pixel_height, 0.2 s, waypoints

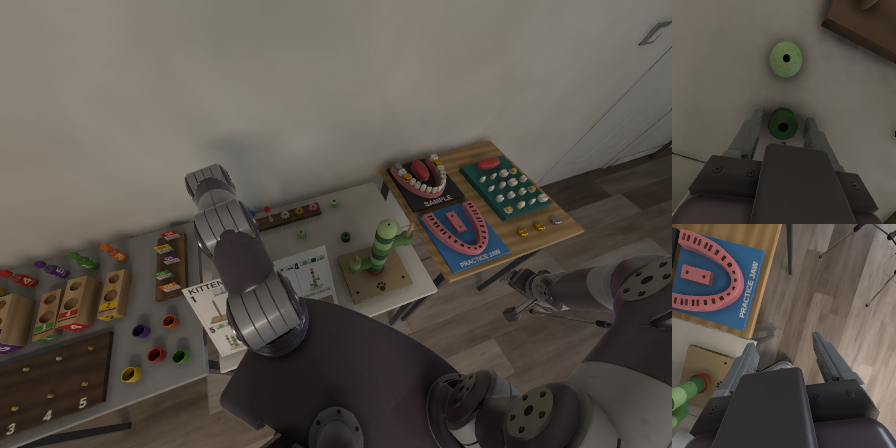R 492 653 219, 31 90 30, 71 -1 -70, 78. L -320 922 444, -10 98 17, 86 0 52, 60. Base. Head 25 57. Camera 951, 0 84 55, 100 0 0

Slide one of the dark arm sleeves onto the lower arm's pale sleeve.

R521289297 L256257020 B500500500
